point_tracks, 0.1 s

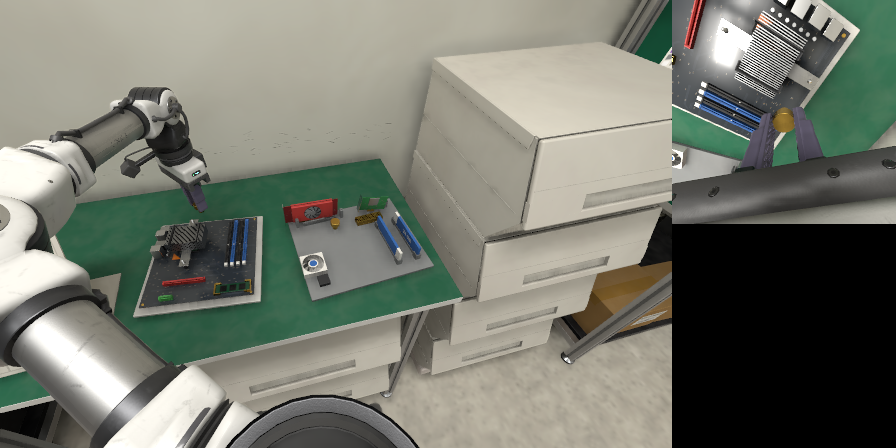R -313 -49 710, 2 70 72, -78 -44 44, 22. Base. Camera 597, 0 -69 -72
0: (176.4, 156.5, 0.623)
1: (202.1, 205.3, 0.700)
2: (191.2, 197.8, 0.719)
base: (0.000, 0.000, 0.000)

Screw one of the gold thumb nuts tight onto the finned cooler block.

0: (164.4, 160.0, 0.642)
1: (188.2, 204.8, 0.725)
2: (182.1, 202.0, 0.732)
